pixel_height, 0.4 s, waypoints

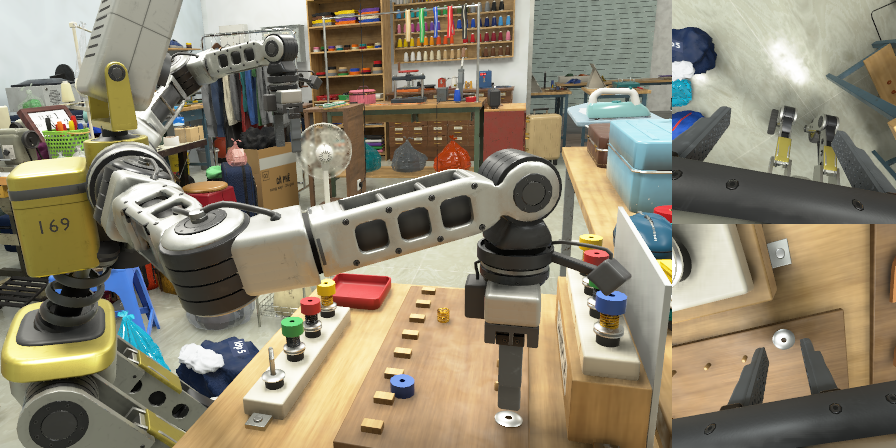R 161 323 500, 0 100 0, -31 0 -95, 36. L -119 165 1263, 0 100 0, 38 0 -92, 110. Base. Camera 377, -2 27 96, 100 6 0

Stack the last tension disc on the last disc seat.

R508409023500500500500 L287143212 B500500500
